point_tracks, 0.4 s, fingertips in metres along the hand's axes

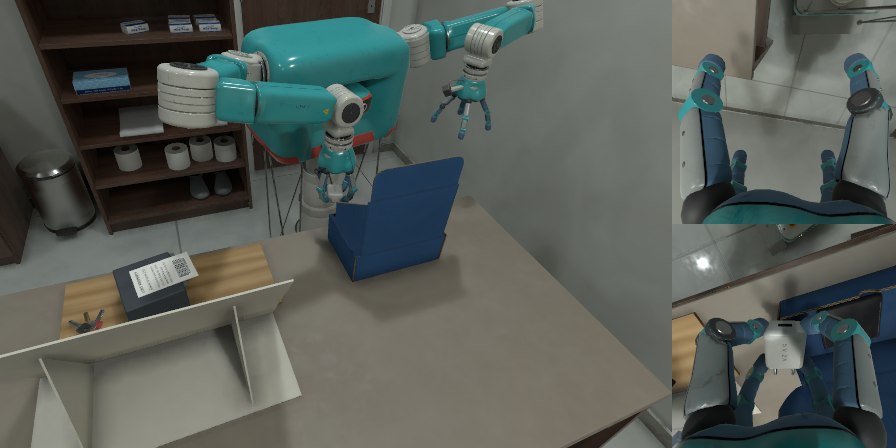R -3 -72 954, -7 75 65, 76 46 -46, 42, tips 0 -28 122, 29 0 122, 0 28 122, -27 0 122. L 342 -277 1125, -5 76 65, -98 -18 12, 126, tips 0 73 123, 72 0 123, 0 -73 123, -73 0 123. Base. Camera 1531, 6 -76 -65
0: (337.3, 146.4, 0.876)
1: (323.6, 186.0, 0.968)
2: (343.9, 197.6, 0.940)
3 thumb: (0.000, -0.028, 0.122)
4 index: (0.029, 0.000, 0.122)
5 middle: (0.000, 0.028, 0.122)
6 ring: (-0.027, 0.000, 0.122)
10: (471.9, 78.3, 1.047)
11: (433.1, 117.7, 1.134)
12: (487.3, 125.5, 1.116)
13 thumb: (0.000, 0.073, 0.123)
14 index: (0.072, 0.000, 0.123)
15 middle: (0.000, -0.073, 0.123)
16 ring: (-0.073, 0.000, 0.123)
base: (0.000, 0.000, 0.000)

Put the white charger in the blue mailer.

0: (387.1, 152.5, 0.877)
1: (370.6, 194.3, 0.963)
2: (389.4, 200.7, 0.948)
3 thumb: (0.000, -0.001, 0.108)
4 index: (-0.008, 0.000, 0.101)
5 middle: (0.001, -0.008, 0.101)
6 ring: (0.008, 0.000, 0.101)
10: (471.8, 78.4, 1.047)
11: (433.0, 117.7, 1.134)
12: (487.2, 125.5, 1.116)
14 index: (0.073, 0.000, 0.123)
15 middle: (0.000, -0.074, 0.123)
16 ring: (-0.072, 0.000, 0.123)
